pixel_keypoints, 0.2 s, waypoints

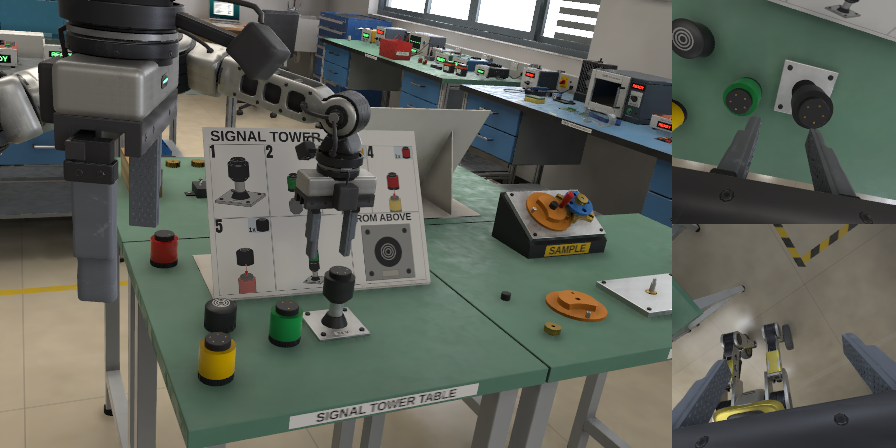R -139 11 439, -11 93 35, 5 35 -93, 110. L -11 37 1027, -12 93 34, 90 -4 42, 45. Base. Camera 539, 11 -93 -35

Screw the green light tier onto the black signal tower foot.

R288245500 L515431526521535532490545520 B500500500
